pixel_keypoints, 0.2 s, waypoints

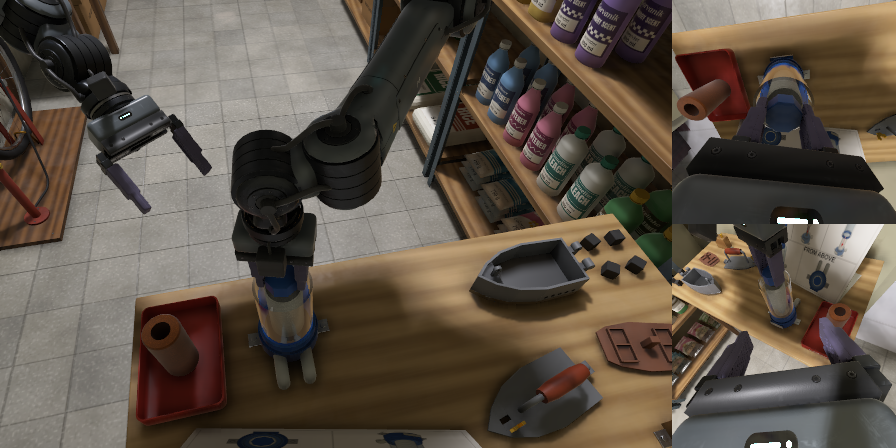R -237 -58 601, 59 79 16, -66 58 -48, 94. L -77 74 583, -4 60 80, 100 8 -1, 46. Base. Camera 710, 4 -61 -79

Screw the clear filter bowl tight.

R283337499 L436503498460593484428565510 B500500500
